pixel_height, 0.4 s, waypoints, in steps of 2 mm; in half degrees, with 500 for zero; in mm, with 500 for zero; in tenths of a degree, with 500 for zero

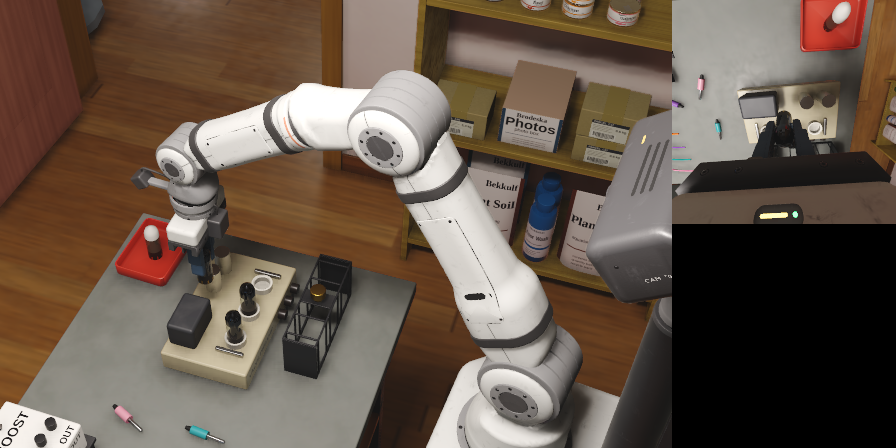R -208 1157 1011, 0 100 -1, 31 1 95, 24. Base. Camera 2162, 0 73 69, 100 0 0

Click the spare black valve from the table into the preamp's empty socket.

R254246495500500499476 B500500500
